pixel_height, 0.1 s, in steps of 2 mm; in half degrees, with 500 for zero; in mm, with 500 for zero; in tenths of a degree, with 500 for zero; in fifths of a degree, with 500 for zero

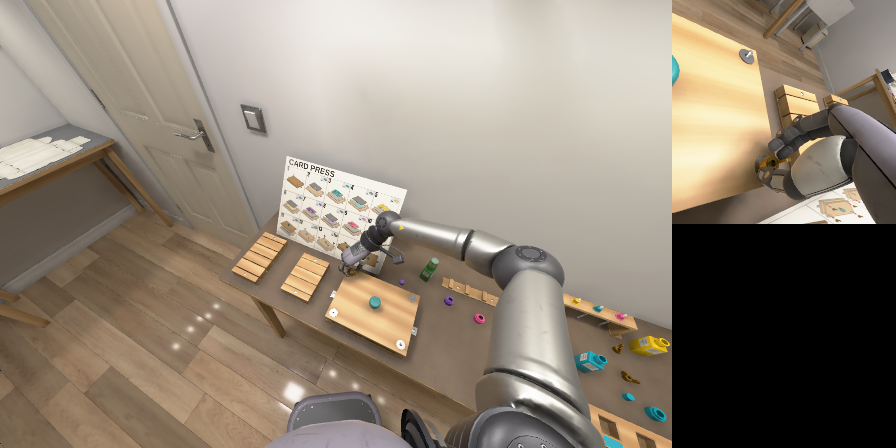R 51 621 350, 0 100 0, -95 0 -30, 16, tips 13 25 104, 20 54 105, 6 54 105, -8 34 55. Base. Head -5 49. Camera 1493, 0 75 66, 100 0 0

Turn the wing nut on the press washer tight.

R352270436500502500498t501501500i500500500m500498499r500500499 B500500500
